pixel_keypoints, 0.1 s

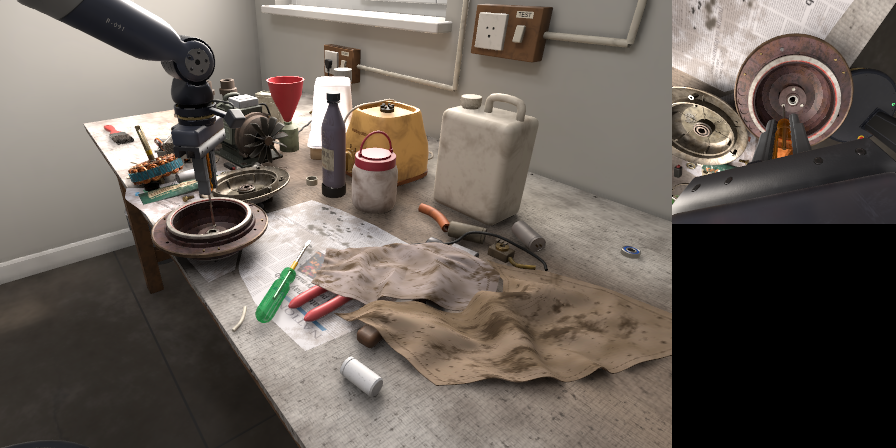R -240 -73 815, 0 87 49, -17 48 -86, 19. Base. Camera 461, 0 -87 -49

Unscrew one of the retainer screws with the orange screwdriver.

R362350503371439493373446513 B500500500
